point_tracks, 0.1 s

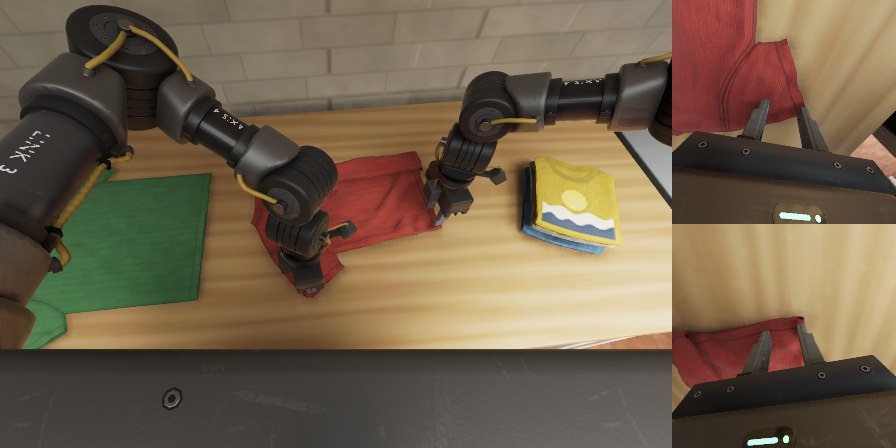R 225 -27 718, 0 49 87, 23 85 -48, 37. L -56 107 642, 0 50 87, 23 85 -48, 41. Base. Head 0 60. Camera 645, 0 -50 -87
0: (450.9, 178.8, 0.614)
1: (429.5, 201.1, 0.732)
2: (438.9, 221.8, 0.705)
10: (302.4, 250.9, 0.537)
11: (310.4, 289.8, 0.627)
12: (304.9, 262.1, 0.656)
base: (0.000, 0.000, 0.000)
head: (0.000, 1.052)

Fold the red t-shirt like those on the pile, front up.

0: (450.0, 180.2, 0.616)
1: (428.8, 202.2, 0.734)
2: (438.2, 222.8, 0.707)
10: (302.7, 251.5, 0.540)
11: (310.6, 290.3, 0.630)
12: (305.1, 262.6, 0.659)
head: (-0.003, 1.051)
